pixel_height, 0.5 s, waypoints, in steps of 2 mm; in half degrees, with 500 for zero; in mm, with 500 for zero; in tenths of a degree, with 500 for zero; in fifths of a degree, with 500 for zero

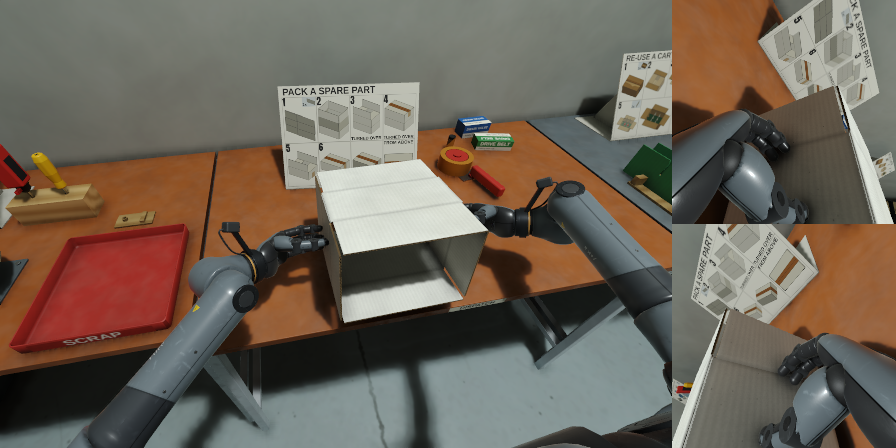R 255 489 496, -98 0 -20, -16 55 82, 61, tips 17 8 124, 27 85 125, 6 85 125, -16 85 121. L -37 484 432, 98 -1 21, 17 -55 -82, 59, tips 16 -9 124, 27 -84 125, 6 -84 124, -16 -85 121. Base. Head -14 46. Camera 1443, 0 72 70, 100 0 0

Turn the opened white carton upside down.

R441206495464501493497t500502500i500499500m500499500r500500500 L310224498464502492501t501500499i500501500m500497502r500500500 B500500500 E502497
